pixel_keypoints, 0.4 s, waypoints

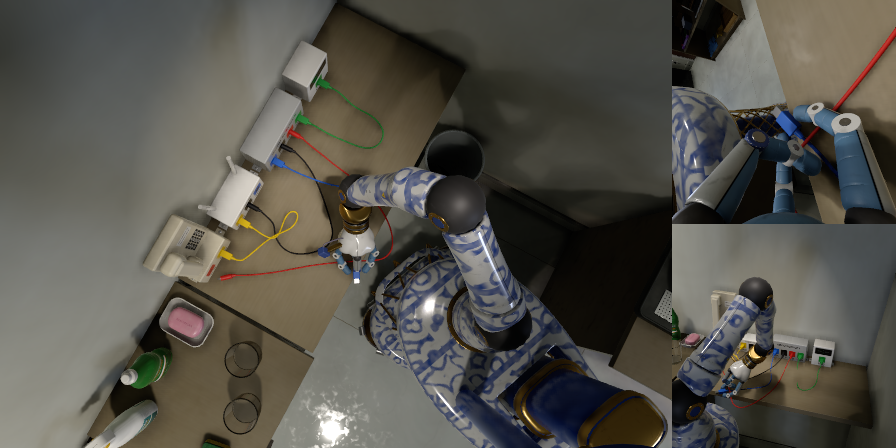R 51 119 1336, 4 76 65, -3 -65 76, 34, tips 0 29 102, 21 9 145, -21 12 147. Base. Camera 1360, -1 -11 -99

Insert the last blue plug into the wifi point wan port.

R519516501520579505519563496i488498499m516491496 B500500500
